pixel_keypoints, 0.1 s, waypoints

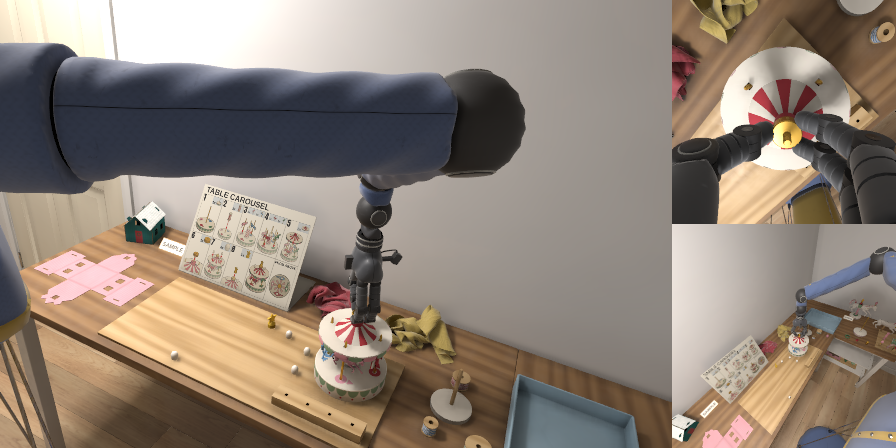R 54 207 1100, -10 89 44, 23 45 -86, 18, tips 0 -21 176, 15 20 177, -15 20 178. Base. Camera 1645, 10 -89 -45

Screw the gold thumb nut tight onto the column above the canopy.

R529565500523623495522632506t500527488i500479492m500479492 B500500500
